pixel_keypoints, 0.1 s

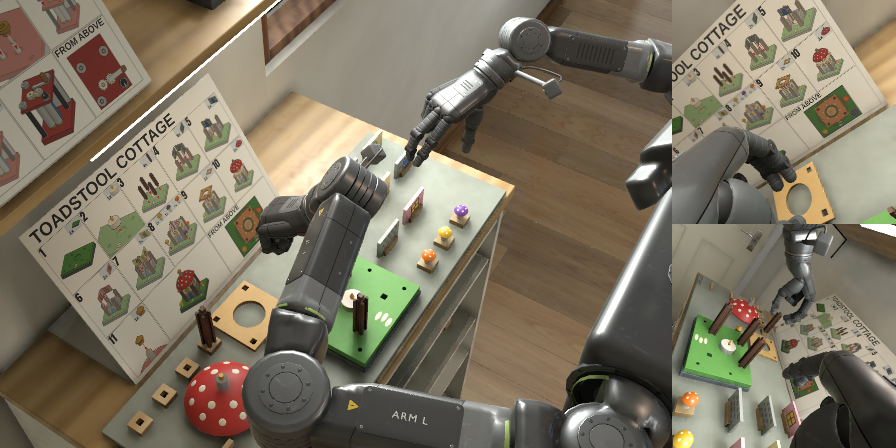R 175 -120 1392, -26 75 61, -80 19 -57, 96, tips 15 -12 123, 24 105 124, 6 106 125, -10 40 66, -21 39 60. L -64 38 1276, 0 66 75, 88 36 -32, 30, tips 15 -24 125, 24 -69 125, 6 -69 125, -9 -40 66, -22 -39 60. Base. Camera 2014, 0 -65 -76

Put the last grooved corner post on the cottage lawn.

R629300500628384500578399500t500500500m499500500r500500500l500500500 L419478487438567488411548488t500500500i500500500m500500500r500500499l500501499 B500500500
